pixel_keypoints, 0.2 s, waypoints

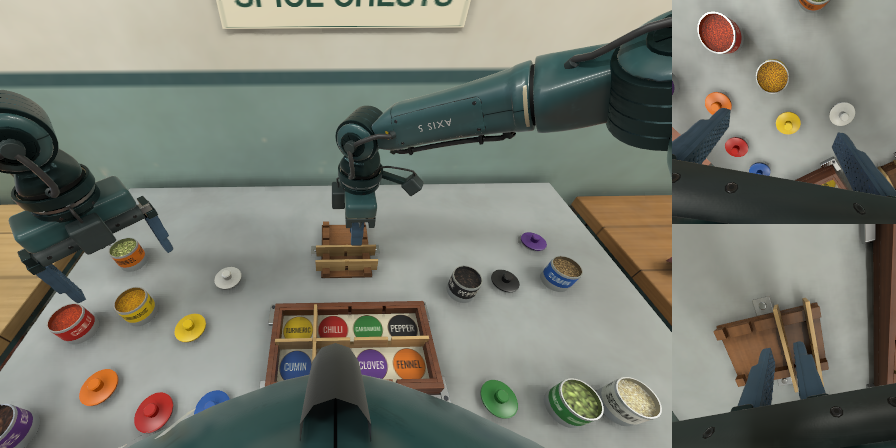R 38 18 578, 0 69 72, 2 72 -69, 22. L -301 60 431, 0 70 72, 71 -51 49, 110. Base. Head 0 46. Camera 500, 0 -70 -72

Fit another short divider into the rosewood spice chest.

R522437500518501500520524500
